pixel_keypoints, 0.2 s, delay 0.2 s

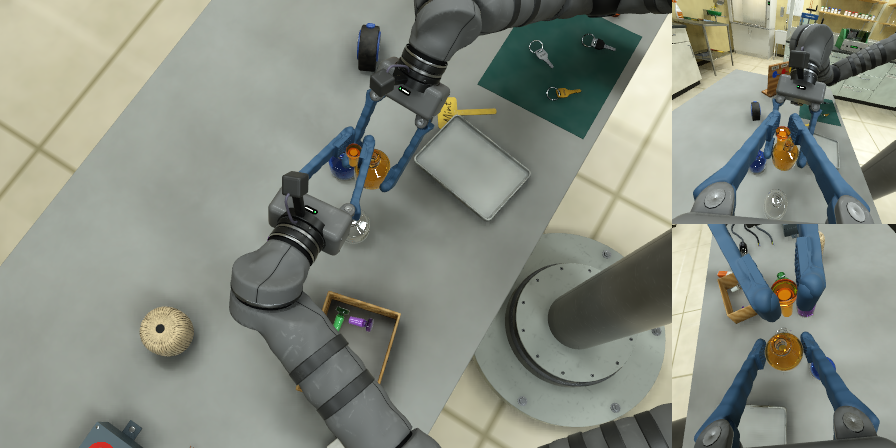R 52 -84 943, -37 77 52, -82 -54 21, 53. L 28 -110 852, 44 -75 49, 89 42 -16, 12. Camera 1020, -5 -29 -96

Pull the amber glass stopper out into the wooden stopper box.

R622299521602416521568385519 L478553481523488520511478517
